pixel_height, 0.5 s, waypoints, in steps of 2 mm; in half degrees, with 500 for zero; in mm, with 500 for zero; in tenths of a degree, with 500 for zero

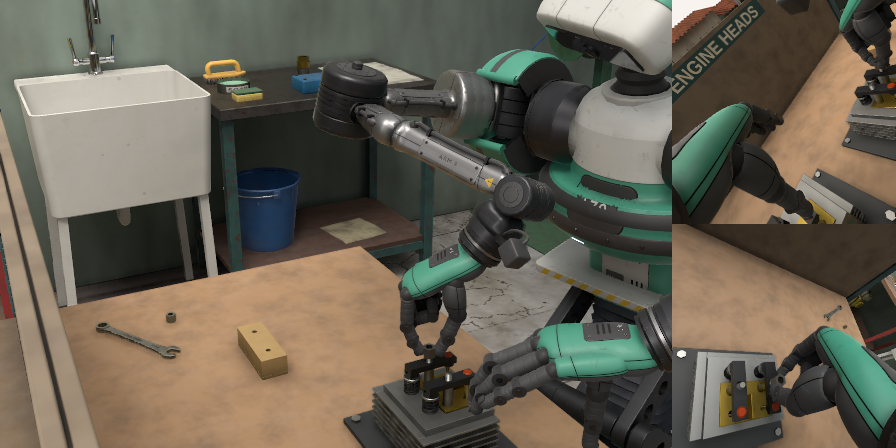R 109 523 865, 0 100 0, -99 0 11, 3, tips 16 34 124, 16 59 125, 7 45 62, -10 43 56, -22 42 51. L 189 476 652, -35 94 5, 91 35 -22, 96, tips 15 12 123, 21 -106 124, 4 -106 125, -13 -107 122, -28 -104 102. Base. Camera 1441, -1 38 92, 100 2 0

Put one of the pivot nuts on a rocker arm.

R428345459500567499502t501499500i500501500m500499501r500500500l500500500 L534414483 B500500500
